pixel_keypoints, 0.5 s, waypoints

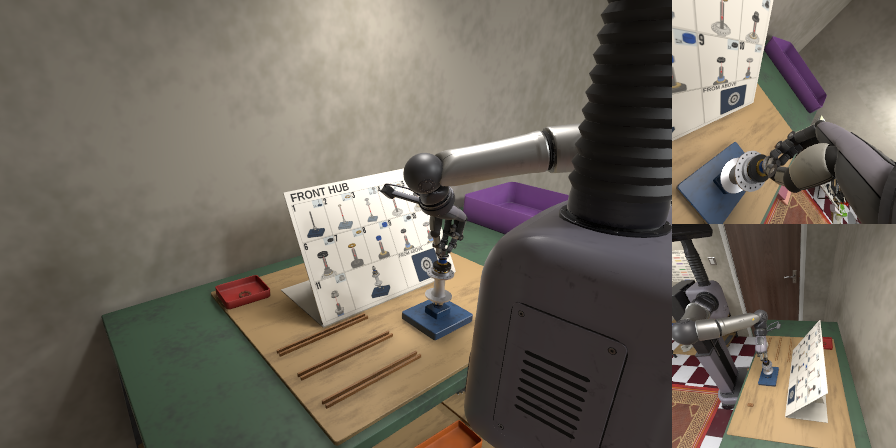R 219 49 862, 1 93 37, 76 -24 60, 8, tips 14 28 104, 20 47 105, 5 49 105, -8 37 47. Base. Camera 549, -1 -93 -37

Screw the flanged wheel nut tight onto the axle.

R612450499608541484604528511t499492500i500511499m500510500r500499502 B500500500
